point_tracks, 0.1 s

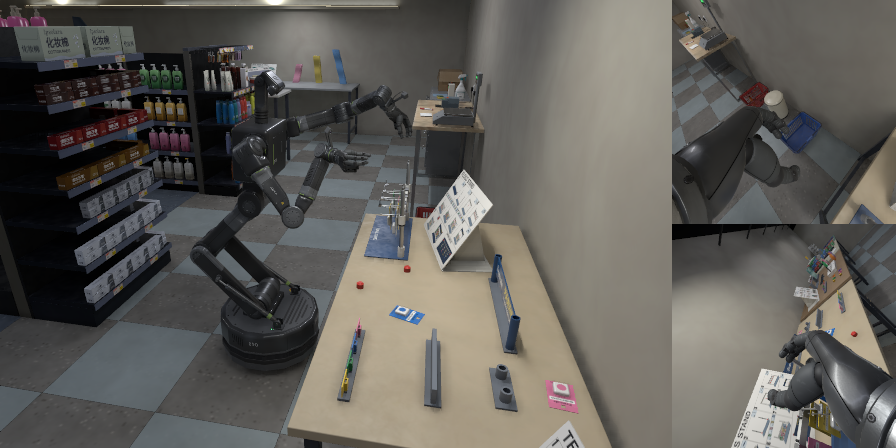R 118 -259 1795, 97 6 -22, -22 41 -88, 54, tips 15 12 124, 24 81 125, 7 81 125, -10 40 66, -21 40 60. L 327 -421 2168, 24 96 15, -58 26 -77, 53, tips 15 -12 124, 24 -81 125, 6 -81 125, -10 -40 66, -21 -39 59. Base. Camera 827, 1 -92 -40
0: (335.3, 156.3, 1.822)
1: (366.7, 154.4, 1.828)
2: (363.6, 159.7, 1.763)
3: (0.015, 0.012, 0.124)
4: (0.024, 0.081, 0.125)
5: (0.007, 0.081, 0.125)
6: (-0.010, 0.040, 0.066)
7: (-0.021, 0.040, 0.060)
10: (398.6, 108.7, 2.151)
11: (400.6, 134.9, 2.140)
12: (407.7, 133.1, 2.197)
13: (0.015, -0.012, 0.124)
14: (0.024, -0.081, 0.125)
15: (0.006, -0.081, 0.125)
16: (-0.010, -0.040, 0.066)
17: (-0.021, -0.039, 0.059)
base: (0.000, 0.000, 0.000)

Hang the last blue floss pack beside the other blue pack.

0: (335.3, 156.1, 1.823)
1: (366.6, 154.2, 1.829)
2: (363.5, 159.5, 1.763)
5: (0.006, 0.081, 0.125)
10: (398.5, 108.6, 2.151)
11: (400.5, 134.7, 2.140)
12: (407.6, 133.0, 2.197)
14: (0.024, -0.080, 0.125)
16: (-0.010, -0.040, 0.065)
base: (0.001, -0.009, 0.000)
